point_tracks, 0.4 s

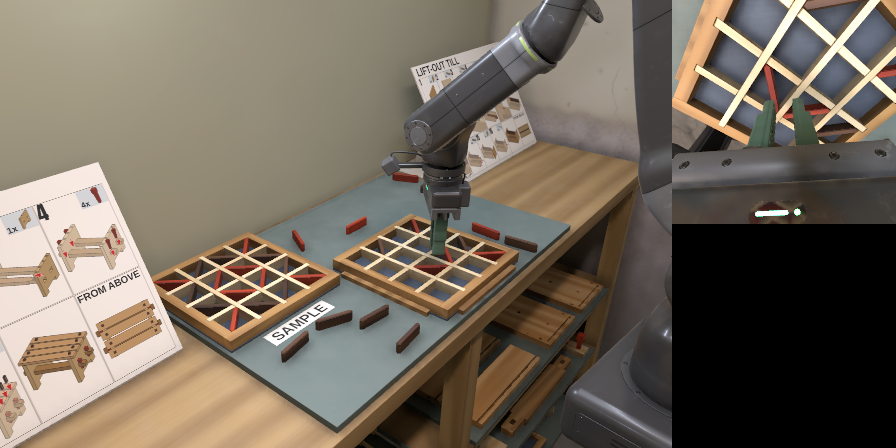R 176 34 1033, 1 89 46, 1 -46 89, 18. Base. Camera 575, -1 -89 -46
0: (441.6, 178.9, 0.978)
1: (438.0, 248.1, 1.016)
2: (434.9, 237.6, 1.050)
base: (0.000, 0.000, 0.000)

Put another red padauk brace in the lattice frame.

0: (470.9, 157.6, 1.038)
1: (463.3, 223.5, 1.077)
2: (465.9, 214.6, 1.109)
